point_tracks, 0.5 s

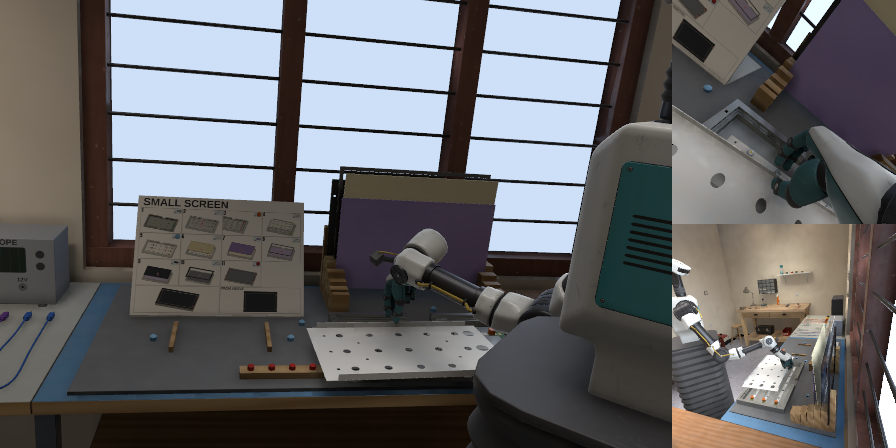R 138 214 1378, -8 96 25, -21 -26 94, 16, tips 15 32 124, 24 62 126, 7 63 125, -10 41 67, -22 39 59. Base. Camera 1433, 8 -96 -25
0: (399.0, 265.6, 1.348)
1: (395.6, 316.9, 1.361)
2: (391.0, 310.7, 1.395)
3: (0.015, 0.032, 0.124)
4: (0.024, 0.062, 0.126)
5: (0.007, 0.063, 0.125)
6: (-0.010, 0.041, 0.067)
7: (-0.022, 0.039, 0.059)
base: (0.000, 0.000, 0.000)

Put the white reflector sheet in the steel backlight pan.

0: (398.6, 272.7, 1.353)
1: (395.1, 323.6, 1.367)
2: (390.5, 317.1, 1.401)
3: (0.015, 0.032, 0.125)
7: (-0.021, 0.039, 0.059)
